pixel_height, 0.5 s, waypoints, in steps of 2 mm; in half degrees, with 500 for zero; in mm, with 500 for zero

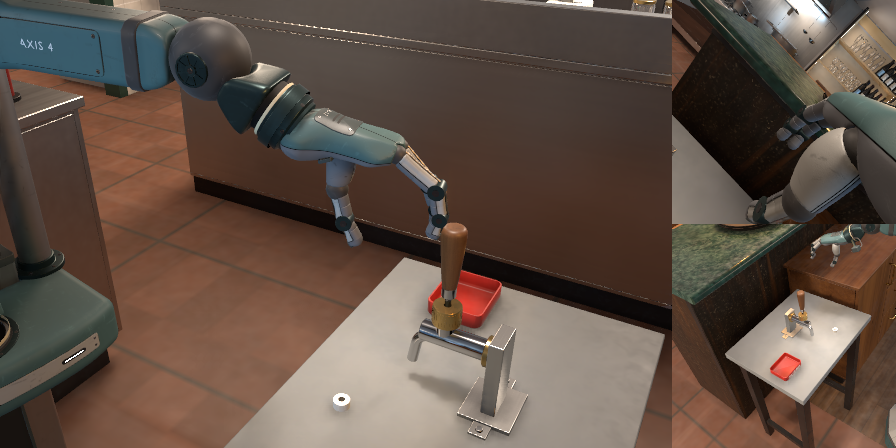R 54 329 579, 32 94 -11, 89 -34 -31, 70, tips 15 4 124, 24 89 125, 6 90 125. Camera 1490, 0 49 87, 100 1 0

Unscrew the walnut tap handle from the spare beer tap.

R440202564507482501501t500500500i500500500m500500500
